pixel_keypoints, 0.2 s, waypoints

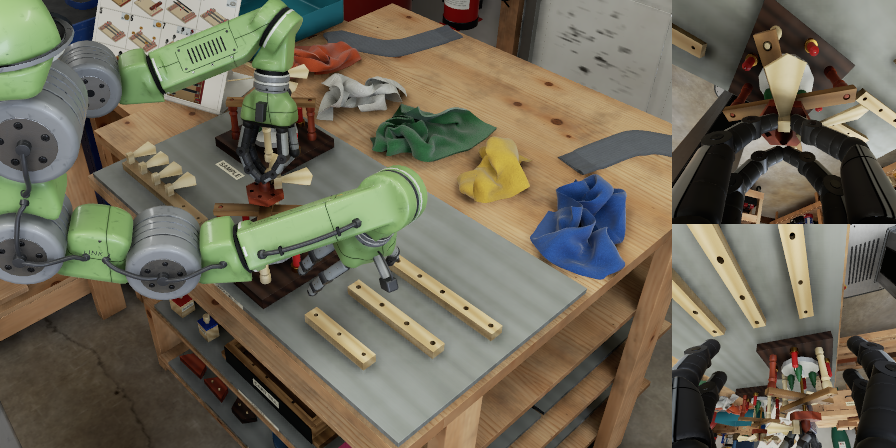R 19 65 1265, -21 39 90, -88 32 -35, 124, tips 19 -70 147, 18 70 147, -18 70 146, -18 -70 146. L -123 -89 1385, -9 92 38, 95 19 -23, 6, tips 18 11 146, 18 -11 146, -18 -6 145, -18 5 145. Base. Camera 1885, -2 -77 -64

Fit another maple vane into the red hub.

R529517500550536501470583499t500500500i500500500m500500500r500500500 L433324497437426499420421500t500501500i500499500m500499500r500501500 B500500500
